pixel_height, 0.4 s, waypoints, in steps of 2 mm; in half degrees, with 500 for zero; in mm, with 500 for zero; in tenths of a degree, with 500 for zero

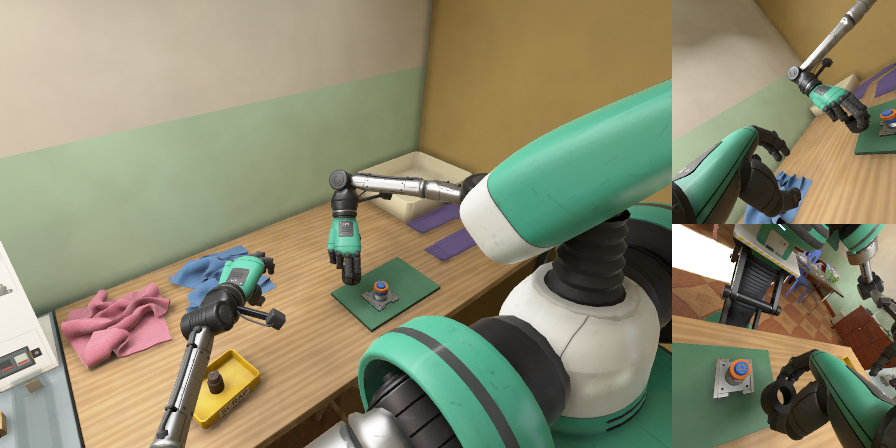R 27 643 754, 0 100 1, 1 1 -100, 40, tips 15 17 124, 24 72 126, 6 72 125, -10 43 56, -22 41 51. L -162 567 628, 9 81 57, -14 58 -80, 46, tips 15 -16 124, 24 -77 125, 6 -77 125, -10 -40 66, -22 -39 59. Base. Camera 1530, -1 55 83, 100 2 0

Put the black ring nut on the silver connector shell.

R369271446499426499485t502528493i498487497m500487496r500500500l500500500 L263283481500500500501t500501500m500499500r500500500l501500500 B500500500
